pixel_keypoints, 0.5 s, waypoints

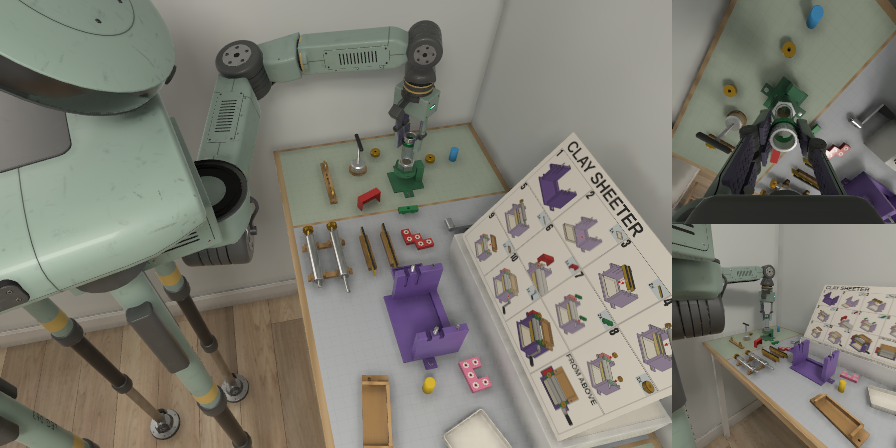R 173 -195 1090, 1 61 79, 75 52 -41, 32. Base. Camera 877, -1 -62 -79

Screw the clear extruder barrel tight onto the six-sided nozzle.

R579312499569366502575384497
